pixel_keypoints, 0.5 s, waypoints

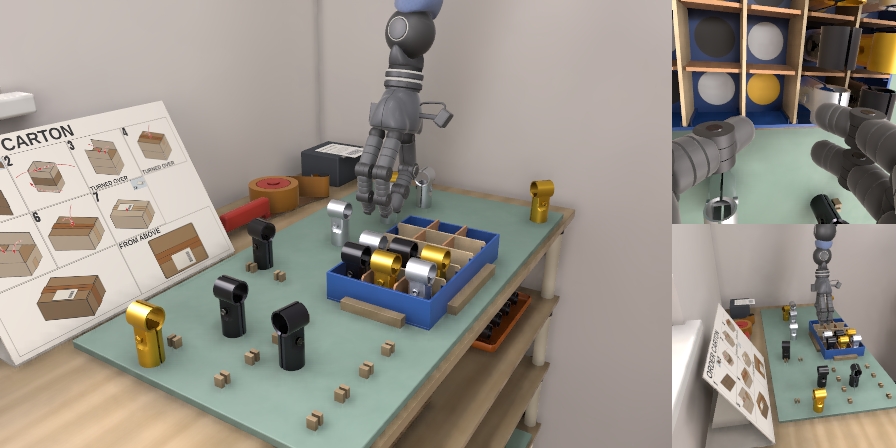R 83 -37 987, -12 98 18, -52 9 -85, 42, tips 0 -33 177, 15 31 178, -15 32 178. Base. Camera 470, -1 -93 -38

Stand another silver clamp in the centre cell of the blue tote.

R514333605514433599498435608t500500500i500499500m500500500 B500500500
